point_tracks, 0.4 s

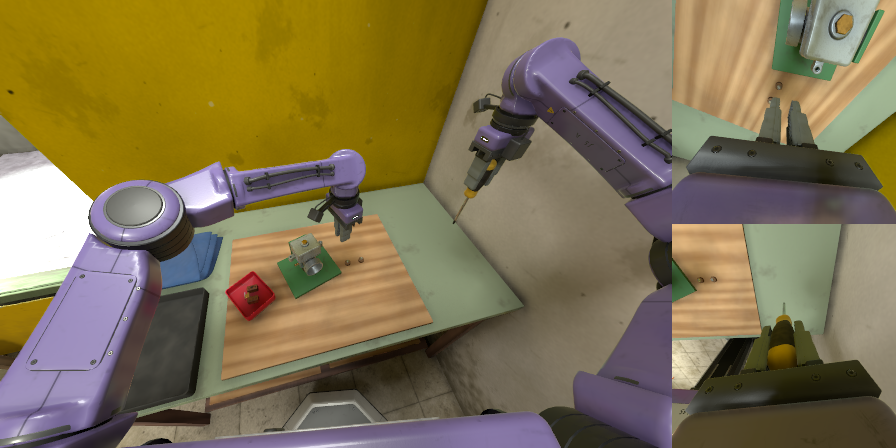R 327 -101 515, 0 68 74, 93 -27 25, 30. L 18 27 619, 0 68 74, -54 -62 57, 14. Base. Camera 641, 0 -67 -74
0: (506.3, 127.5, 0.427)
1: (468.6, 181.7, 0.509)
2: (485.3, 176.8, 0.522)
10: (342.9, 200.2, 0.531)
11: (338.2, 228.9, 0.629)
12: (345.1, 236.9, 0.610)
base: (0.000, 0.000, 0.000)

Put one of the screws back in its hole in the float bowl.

0: (506.2, 127.3, 0.427)
1: (473.6, 180.0, 0.512)
2: (480.3, 178.1, 0.517)
10: (364.8, 221.0, 0.602)
11: (357.7, 243.7, 0.700)
12: (364.4, 251.3, 0.681)
